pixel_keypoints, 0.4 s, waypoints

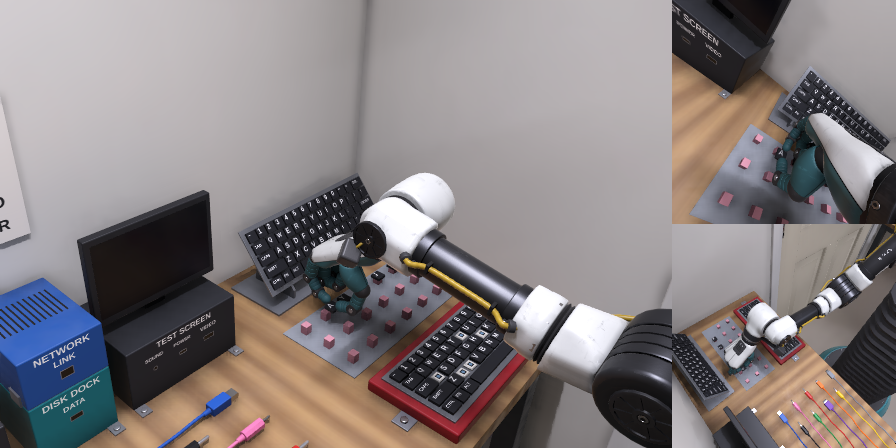R -3 118 874, -5 87 50, -76 -36 54, 4, tips 18 32 107, 19 59 108, 6 44 69, -10 40 61, -22 40 56. Base. Camera 1360, 5 -87 -49

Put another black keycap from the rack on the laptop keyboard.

R549537436547654441535644439t500503499i501496498m500500498r500501499l500500499 B500500500
